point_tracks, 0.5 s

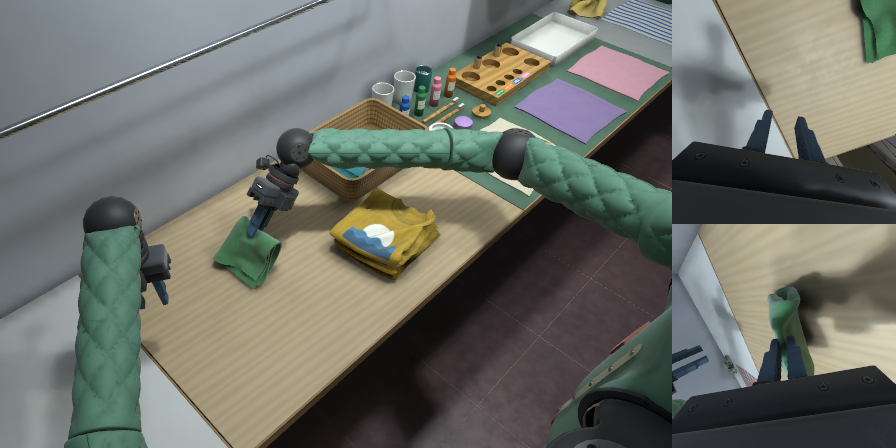R -182 15 1289, -47 86 22, 53 7 85, 9. L -345 142 1080, 8 69 72, 98 -18 7, 33. Base. Camera 1027, 2 -70 -71
0: (277.7, 183.1, 1.263)
1: (249.5, 229.4, 1.277)
2: (258.0, 230.2, 1.301)
10: (130.2, 257.3, 0.993)
11: (165.5, 295.6, 1.082)
12: (137.4, 301.0, 1.078)
base: (0.000, 0.000, 0.000)

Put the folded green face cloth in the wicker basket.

0: (292.6, 163.2, 1.299)
1: (264.3, 208.0, 1.310)
2: (271.1, 209.5, 1.331)
10: (130.2, 257.3, 0.993)
11: (165.5, 295.6, 1.082)
12: (137.5, 301.0, 1.078)
